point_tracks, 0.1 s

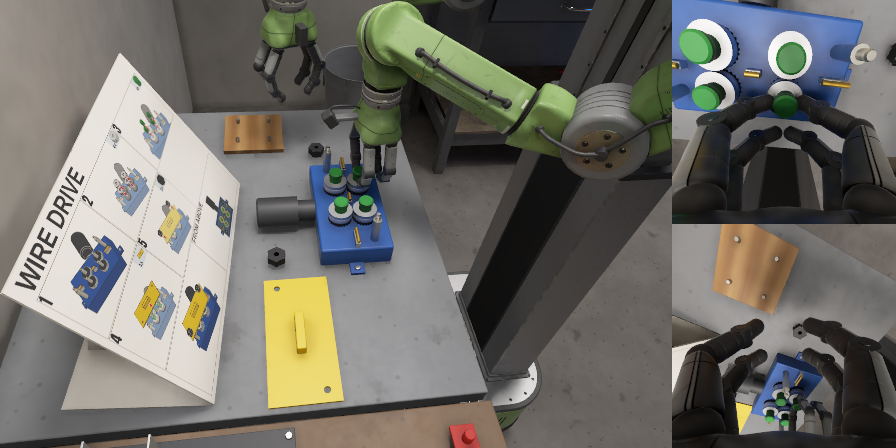R -86 -256 896, -6 67 74, 85 -36 39, 38, tips 19 -27 146, 18 27 146, -18 28 147, -18 -27 147. L 58 -90 845, -7 67 74, -21 -73 65, 20, tips 19 19 145, 18 -17 145, -18 -9 143, -18 8 143. Base. Camera 635, 6 -67 -74
0: (288.0, 22.1, 0.808)
1: (275.0, 89.2, 0.885)
2: (302.7, 81.6, 0.908)
3: (0.019, -0.027, 0.146)
4: (0.018, 0.027, 0.146)
5: (-0.018, 0.028, 0.147)
6: (-0.018, -0.027, 0.147)
10: (377.0, 114.4, 0.757)
11: (365.2, 164.2, 0.858)
12: (371.1, 179.2, 0.833)
13: (0.019, 0.019, 0.145)
14: (0.018, -0.017, 0.145)
15: (-0.018, -0.009, 0.143)
16: (-0.018, 0.008, 0.143)
base: (0.000, 0.000, 0.000)

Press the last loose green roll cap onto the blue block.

0: (287.8, 22.1, 0.808)
1: (274.8, 89.3, 0.885)
2: (302.7, 81.6, 0.908)
4: (0.018, 0.028, 0.146)
6: (-0.018, -0.028, 0.146)
10: (376.8, 113.9, 0.756)
11: (363.9, 160.3, 0.864)
12: (372.5, 182.5, 0.826)
13: (0.019, 0.027, 0.146)
14: (0.018, -0.027, 0.147)
15: (-0.018, -0.022, 0.146)
16: (-0.018, 0.022, 0.146)
